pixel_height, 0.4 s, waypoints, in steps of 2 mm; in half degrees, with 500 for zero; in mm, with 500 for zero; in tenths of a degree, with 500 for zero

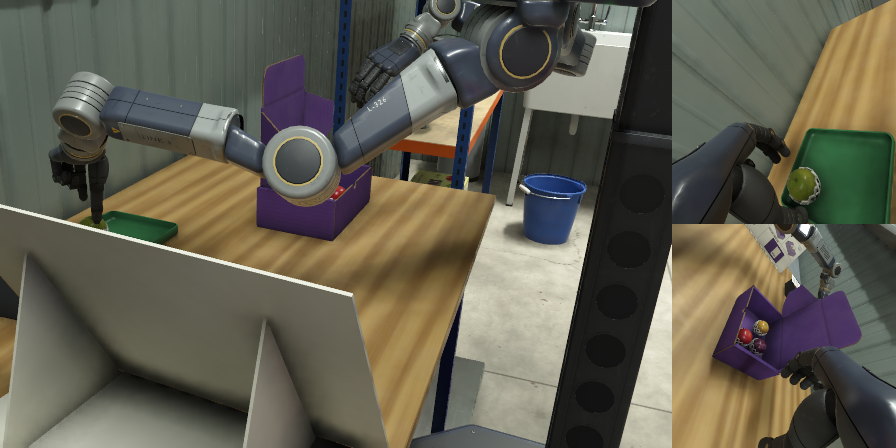R 103 327 1443, -33 94 10, -58 -12 -80, 73, tips 15 3 124, 21 91 125, 4 90 125, -13 91 122, -27 91 108. L -364 422 1052, -6 99 12, 43 13 -89, 60, tips 15 -9 125, 24 -84 125, 6 -84 126, -10 -40 66, -21 -39 60. Base. Camera 1280, 2 38 92, 100 -6 0

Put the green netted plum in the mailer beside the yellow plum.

R376103477500500500501t500500500i500500500m500500500r500500500l500501500 L093224409500500500501t500500500i500501500m500500500r500500500l500500500 B500500500
